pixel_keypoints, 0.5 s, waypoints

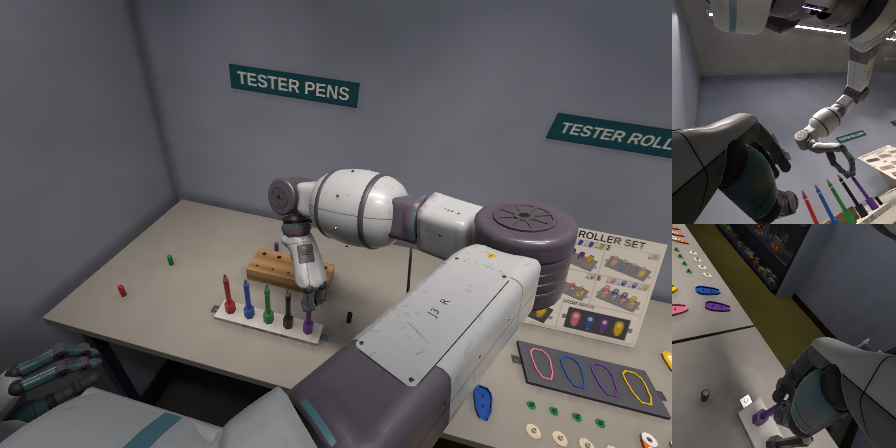R -64 175 781, -11 73 68, 26 68 -69, 1, tips 21 47 153, 34 69 155, 9 68 154. L -470 279 616, 71 -12 69, -28 86 43, 30, tips 22 -33 154, 30 -83 155, 6 -84 154. Base. Camera 1598, 8 -80 -60

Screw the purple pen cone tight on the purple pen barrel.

R471558504477607495471611505t502514495i498491497m499493497 L163765500254732502252704498t500500500i500500500m500500500 B500500500
